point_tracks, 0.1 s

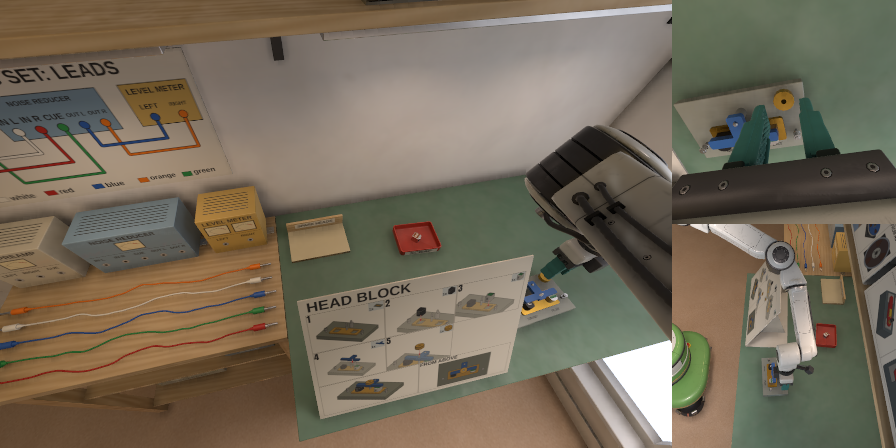R 548 115 672, 0 59 80, 96 -23 17, 34. Base. Camera 681, 0 -60 -80
0: (591.3, 243.4, 0.576)
1: (545.6, 271.9, 0.668)
2: (563.3, 266.2, 0.677)
base: (0.000, 0.000, 0.000)

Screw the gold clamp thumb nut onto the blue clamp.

0: (586.9, 246.4, 0.586)
1: (542.5, 274.1, 0.678)
2: (559.9, 268.4, 0.687)
